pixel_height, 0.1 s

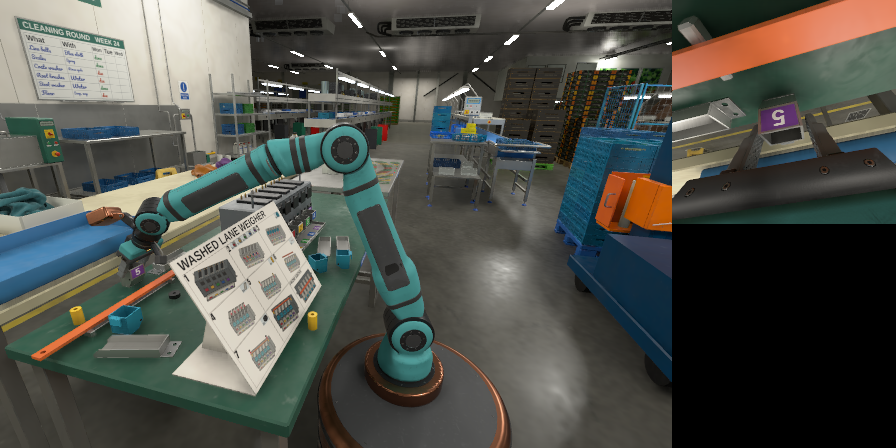R -612 476 873, -54 82 17, -31 0 -95, 57. Base. Camera 531, 1 34 94, 100 -2 0

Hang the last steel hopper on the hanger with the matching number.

R131267054500500500482 B500500500
